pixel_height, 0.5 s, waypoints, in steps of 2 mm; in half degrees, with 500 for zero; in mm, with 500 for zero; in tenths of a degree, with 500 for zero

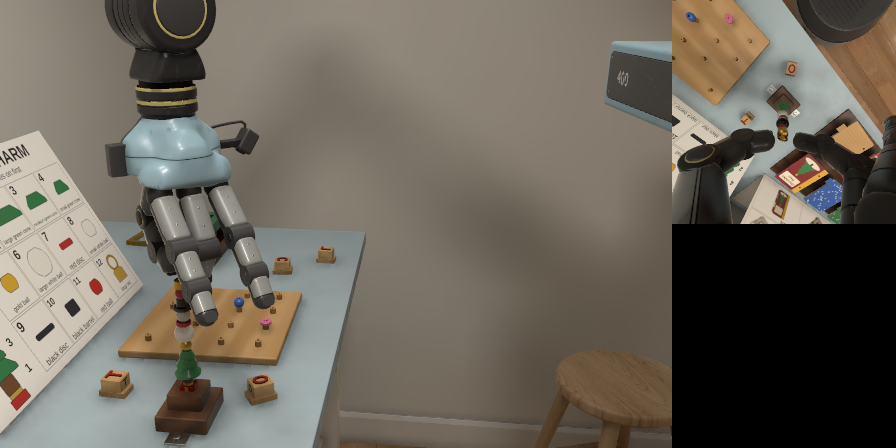R -169 282 681, 0 100 0, 60 0 -80, 21, tips 0 -23 158, 30 124 157, 0 21 160, -30 125 157. Base. Camera 1261, 0 31 95, 100 0 0

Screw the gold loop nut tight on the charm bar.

R181274489500390500495t500504500i500500500m500497500r500500501 B500500500
